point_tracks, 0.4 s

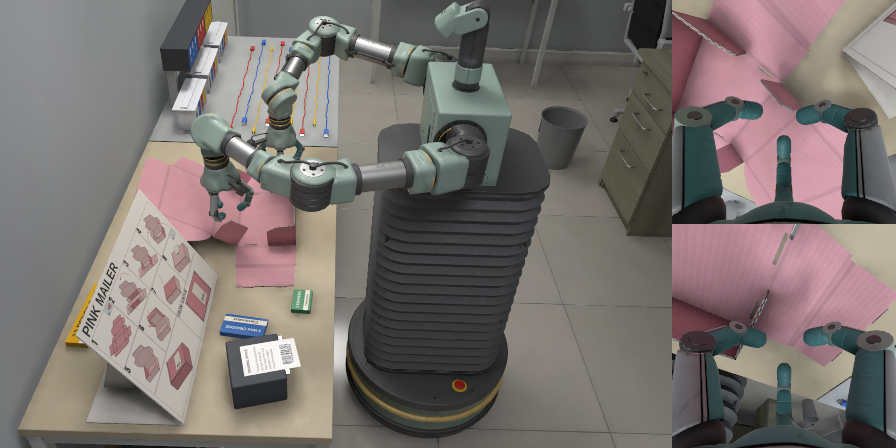R -159 -164 1825, -3 74 67, -4 -67 74, 46, tips 0 -29 131, 27 16 133, -28 16 133. L -274 -31 1570, 4 75 66, -28 64 -72, 41, tips 0 24 133, 30 -17 136, -24 -14 135. Base. Camera 1105, 3 -77 -64
0: (279.4, 132.3, 1.744)
1: (280.1, 173.7, 1.800)
2: (280.7, 160.0, 1.849)
3: (0.000, -0.029, 0.131)
4: (0.027, 0.016, 0.133)
5: (-0.028, 0.016, 0.133)
10: (218.1, 171.9, 1.491)
11: (220.7, 218.2, 1.548)
12: (230.7, 203.0, 1.591)
13: (0.000, 0.024, 0.133)
14: (0.030, -0.017, 0.136)
15: (-0.024, -0.014, 0.135)
base: (0.000, 0.000, 0.000)

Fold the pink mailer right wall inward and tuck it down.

0: (279.3, 135.1, 1.749)
1: (280.2, 176.2, 1.806)
2: (280.9, 161.6, 1.856)
3: (0.000, -0.033, 0.135)
4: (0.028, 0.016, 0.133)
10: (217.8, 172.1, 1.491)
11: (219.5, 219.8, 1.544)
12: (231.4, 201.7, 1.596)
13: (0.000, 0.021, 0.135)
14: (0.052, -0.030, 0.139)
15: (-0.021, -0.012, 0.141)
